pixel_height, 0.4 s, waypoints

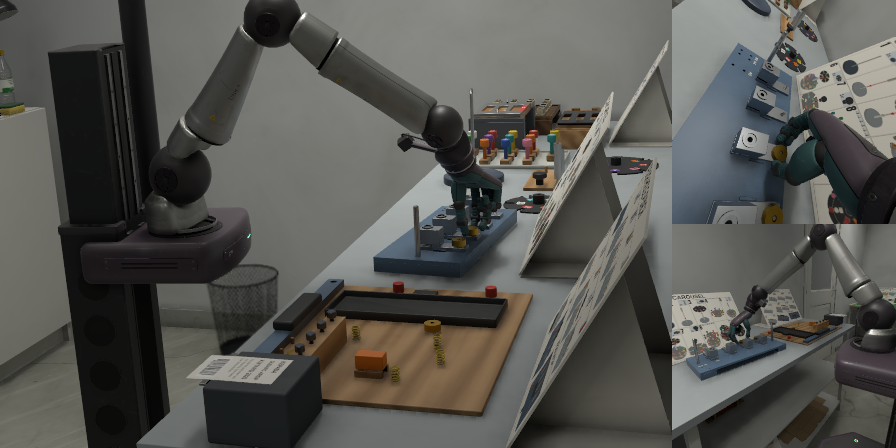R 227 513 1896, -1 100 -1, 64 2 77, 30, tips 15 24 124, 24 68 126, 6 71 125, -10 40 66, -21 39 60. Base. Camera 568, -2 25 97, 100 6 0

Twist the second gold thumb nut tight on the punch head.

R471225054500417500499t500500500i500501500m500498499l500500499 B500501500
